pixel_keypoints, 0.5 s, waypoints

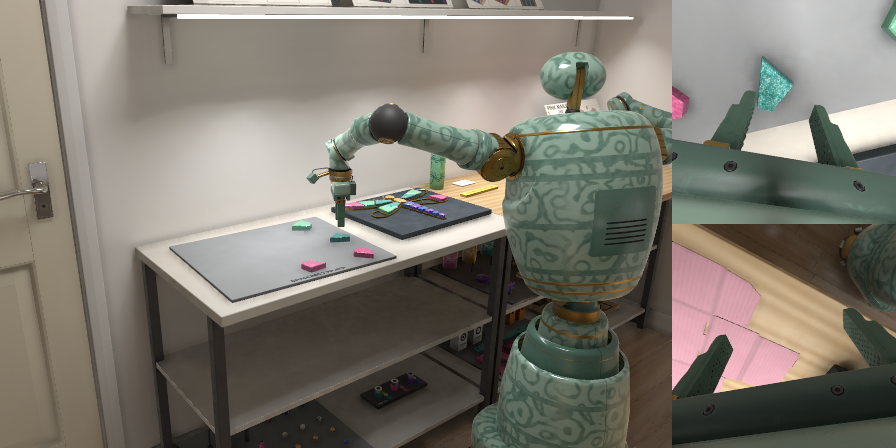R 939 -191 2067, -1 95 33, -22 32 -92, 110. L 12 -14 1792, 0 95 32, -9 -32 94, 54. Base. Camera 638, 0 -95 -32

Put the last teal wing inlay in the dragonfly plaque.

R778363500 L499438496498491496501504496 B500500500
